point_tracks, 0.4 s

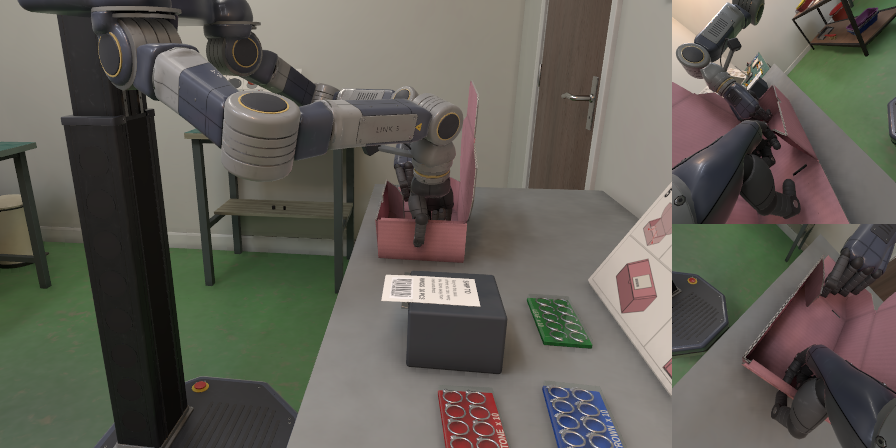R 148 45 923, -4 100 -1, 16 2 99, 3, tips 19 33 107, 19 55 103, 6 46 63, -10 44 56, -22 42 51. L 156 -49 1124, 12 98 16, 19 -18 97, 30, tips 16 -16 107, 16 -79 108, 6 -44 74, -10 -40 66, -22 -39 60. Base. Camera 1158, -1 -95 -32
0: (421.1, 180.5, 0.924)
1: (418.6, 248.5, 0.912)
2: (418.6, 248.0, 0.934)
3: (0.019, 0.033, 0.107)
4: (0.019, 0.055, 0.103)
5: (0.006, 0.046, 0.063)
6: (-0.010, 0.044, 0.056)
7: (-0.022, 0.042, 0.051)
10: (401.6, 144.4, 1.106)
11: (407.8, 198.8, 1.149)
12: (406.5, 201.9, 1.100)
13: (0.016, -0.016, 0.107)
14: (0.016, -0.079, 0.108)
15: (0.006, -0.044, 0.074)
16: (-0.010, -0.040, 0.066)
17: (-0.022, -0.039, 0.060)
base: (0.000, 0.000, 0.000)

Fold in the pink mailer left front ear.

0: (420.2, 178.6, 0.922)
1: (416.3, 246.6, 0.911)
2: (416.7, 246.1, 0.933)
3: (0.019, 0.033, 0.106)
10: (414.3, 124.7, 1.141)
11: (423.1, 178.4, 1.177)
12: (421.5, 179.7, 1.128)
14: (0.016, -0.078, 0.108)
16: (-0.009, -0.040, 0.067)
17: (-0.021, -0.039, 0.059)
